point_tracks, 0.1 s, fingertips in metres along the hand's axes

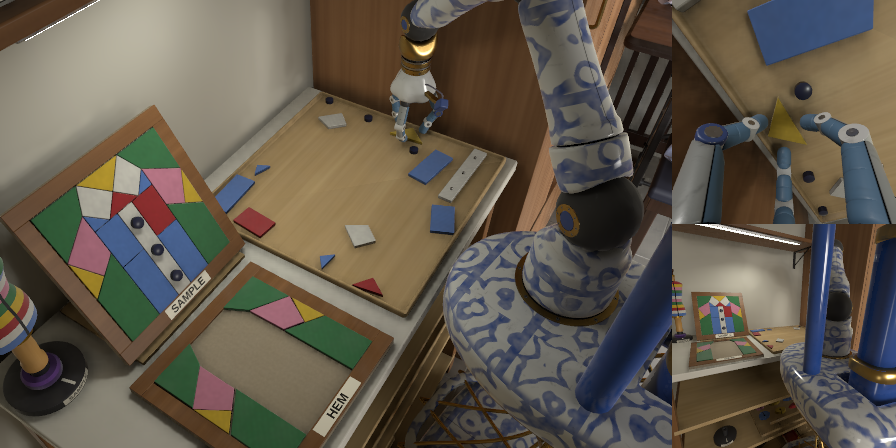R 157 -207 1305, 0 68 74, -100 3 -2, 43, tips 0 -29 147, 26 15 146, -26 15 147. Base. Camera 845, -1 -68 -73
0: (413.0, 79.5, 1.216)
1: (422.6, 126.5, 1.305)
2: (393.4, 127.3, 1.304)
3 thumb: (0.000, -0.029, 0.147)
4 index: (0.026, 0.015, 0.146)
5 middle: (-0.026, 0.015, 0.147)
base: (0.000, 0.000, 0.000)

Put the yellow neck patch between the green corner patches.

0: (412.9, 83.4, 1.222)
1: (422.5, 130.0, 1.311)
2: (393.3, 130.7, 1.309)
5 middle: (-0.026, 0.015, 0.146)
